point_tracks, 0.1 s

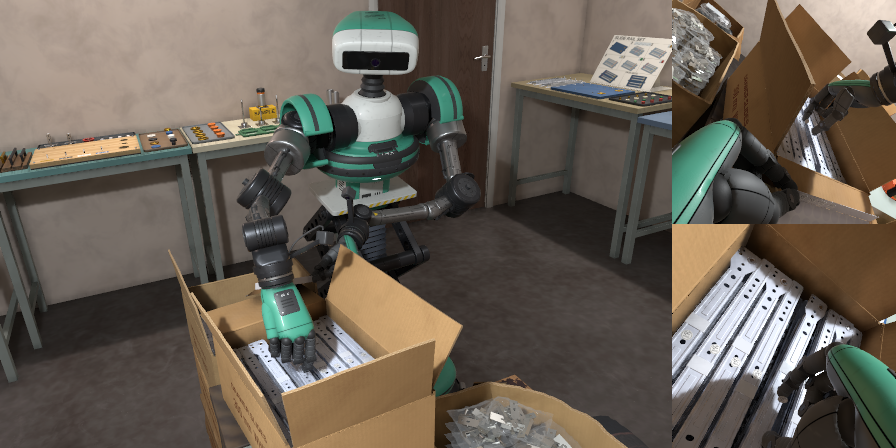R -66 226 957, -4 80 60, 42 55 -72, 17, tips 15 26 124, 18 74 125, 7 43 73, -9 40 66, -21 39 60. L -40 110 1157, -79 46 -41, -59 -39 70, 0, tips 15 -43 124, 17 -52 126, 7 -45 63, -10 -43 56, -22 -42 51. Base. Camera 1483, -5 -92 -40
0: (296.8, 304.0, 0.885)
1: (292.8, 345.8, 0.970)
2: (301.0, 361.5, 0.943)
3: (0.015, 0.026, 0.124)
4: (0.018, 0.074, 0.125)
5: (0.007, 0.043, 0.073)
6: (-0.009, 0.040, 0.066)
7: (-0.021, 0.039, 0.060)
10: (360.0, 248.5, 1.206)
11: (313.0, 273.6, 1.164)
12: (318.4, 278.0, 1.150)
13: (0.015, -0.043, 0.124)
14: (0.017, -0.052, 0.126)
15: (0.007, -0.045, 0.063)
16: (-0.010, -0.043, 0.056)
17: (-0.022, -0.042, 0.051)
base: (0.000, 0.000, 0.000)

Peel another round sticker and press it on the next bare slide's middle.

0: (296.8, 304.0, 0.885)
1: (292.7, 345.5, 0.970)
2: (301.2, 361.8, 0.943)
4: (0.020, 0.078, 0.125)
7: (-0.021, 0.040, 0.059)
10: (359.9, 248.4, 1.206)
11: (312.9, 273.6, 1.164)
12: (318.4, 278.0, 1.150)
13: (0.018, -0.067, 0.113)
14: (0.022, -0.026, 0.113)
16: (-0.011, -0.042, 0.056)
17: (-0.021, -0.042, 0.051)
